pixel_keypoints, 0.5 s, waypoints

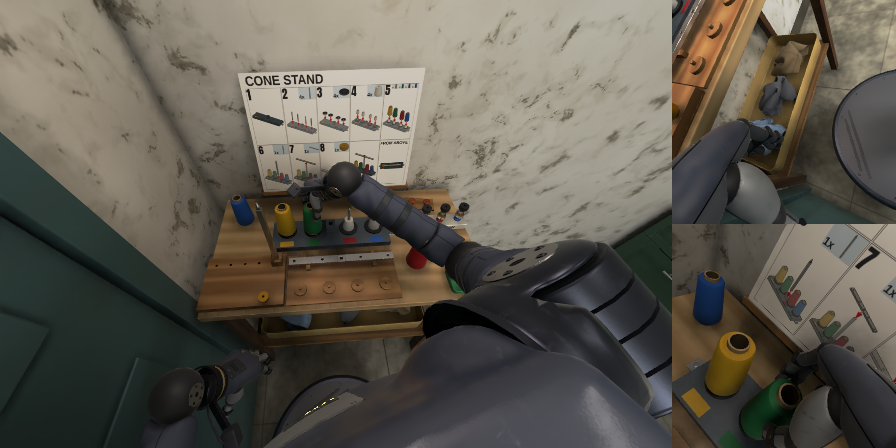R -69 -37 722, -16 66 74, -40 -73 56, 43, tips 15 17 124, 24 75 125, 6 75 126, -10 42 56, -22 42 51. L -199 375 572, -14 78 61, -58 43 -69, 96, tips 15 12 123, 21 -106 124, 4 -106 125, -13 -107 122, -28 -104 102. Base. Head -33 52. Camera 660, 0 -61 -79

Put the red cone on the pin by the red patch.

R481394409482467413472438428t500494500i500508500m500508500r500499506l501497506 L408710500 B500500500 E501500
